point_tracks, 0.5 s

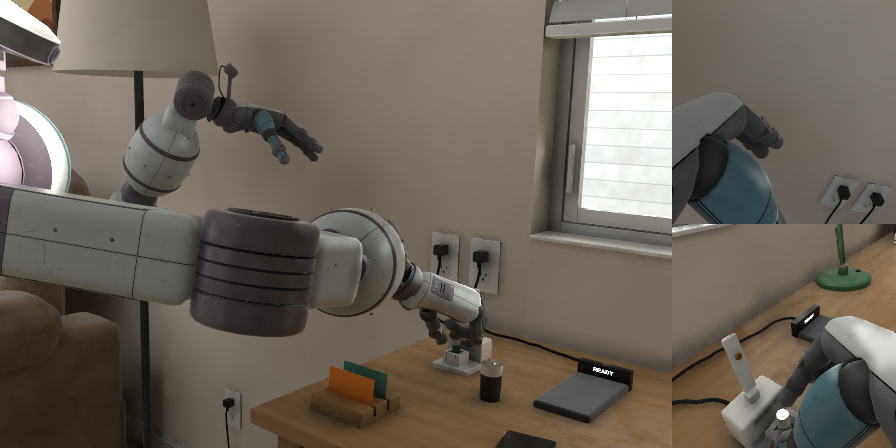R 211 200 1236, 17 71 68, 95 6 -30, 16, tips 21 33 153, 23 83 155, 9 55 92. L -80 -153 1522, 70 70 -17, -43 21 -88, 119, tips 21 13 152, 30 -130 154, 6 -130 154. Camera 450, 2 -99 -16
0: (451.4, 292.6, 1.154)
1: (444.8, 335.2, 1.242)
2: (465.2, 337.5, 1.231)
3: (0.021, 0.033, 0.153)
4: (0.023, 0.083, 0.155)
5: (0.009, 0.055, 0.092)
10: (260.7, 115.2, 1.543)
11: (282.2, 156.3, 1.461)
12: (312.7, 148.6, 1.583)
13: (0.021, 0.013, 0.152)
14: (0.030, -0.130, 0.154)
15: (0.006, -0.130, 0.154)

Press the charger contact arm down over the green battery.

0: (454.2, 242.9, 1.161)
1: (447.7, 288.8, 1.248)
2: (467.6, 290.6, 1.238)
4: (0.023, 0.084, 0.154)
5: (0.009, 0.054, 0.093)
10: (260.5, 115.1, 1.543)
11: (282.1, 156.1, 1.461)
12: (312.6, 148.5, 1.583)
